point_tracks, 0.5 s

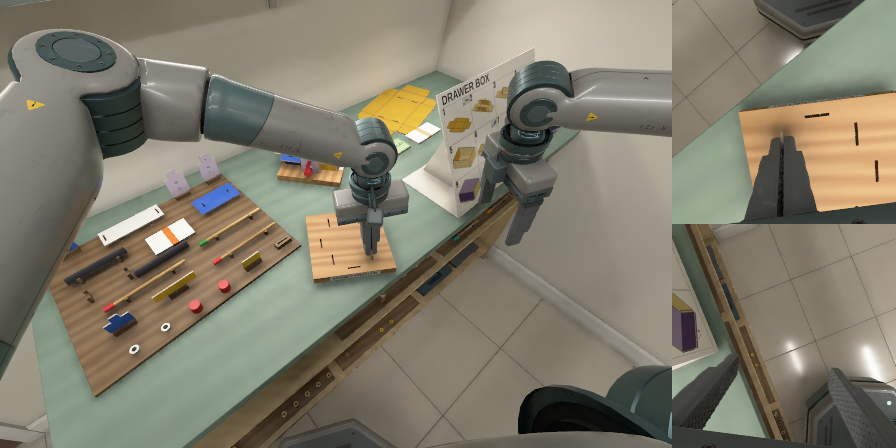R 325 -13 605, 21 61 76, 16 75 -64, 100. L 74 51 653, 9 64 77, -98 18 -4, 2. Base. Camera 576, 0 -65 -76
0: (511.9, 172.2, 0.514)
1: (483.4, 195.8, 0.644)
2: (513.7, 240.2, 0.567)
10: (369.0, 209.1, 0.562)
11: (364.2, 247.4, 0.653)
12: (374.1, 245.5, 0.654)
base: (0.000, 0.000, 0.000)

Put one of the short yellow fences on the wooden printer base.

0: (511.9, 172.1, 0.513)
1: (483.4, 195.8, 0.644)
2: (513.6, 240.2, 0.566)
10: (375.6, 211.1, 0.568)
11: (365.9, 249.0, 0.659)
12: (374.9, 247.7, 0.661)
